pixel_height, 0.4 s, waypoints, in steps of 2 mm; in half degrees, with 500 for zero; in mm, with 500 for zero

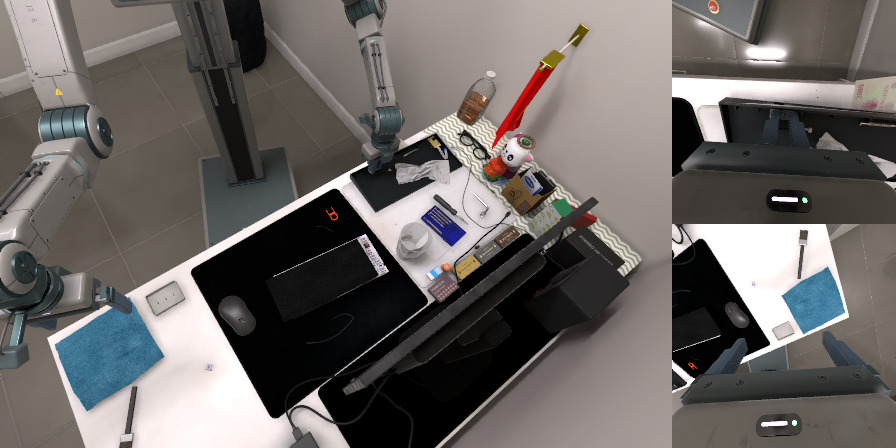R -384 637 142, 0 100 0, -97 0 -23, 110. L 182 943 695, 0 100 0, 85 0 53, 14. Camera 1720, 5 89 46, 100 -6 0

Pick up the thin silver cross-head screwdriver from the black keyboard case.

R124291519505499483483 L376161401500500500500
